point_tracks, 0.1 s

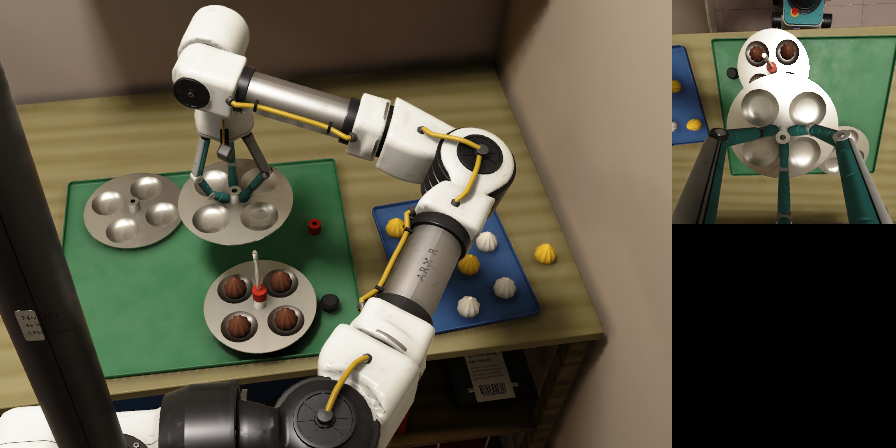R -160 -48 1320, -1 64 77, -92 -31 25, 15, tips 0 -16 198, 11 7 198, -12 7 198. Base. Camera 1164, 1 -65 -76
0: (225.8, 136.8, 1.228)
1: (242.7, 195.6, 1.315)
2: (222.8, 188.7, 1.324)
3: (0.000, -0.016, 0.198)
4: (0.011, 0.007, 0.198)
5: (-0.012, 0.007, 0.198)
base: (0.000, 0.000, 0.000)

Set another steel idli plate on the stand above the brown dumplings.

0: (226.3, 129.8, 1.169)
1: (239.7, 190.5, 1.258)
2: (227.3, 187.1, 1.263)
3: (0.000, -0.002, 0.193)
4: (-0.006, -0.003, 0.191)
5: (0.007, -0.005, 0.190)
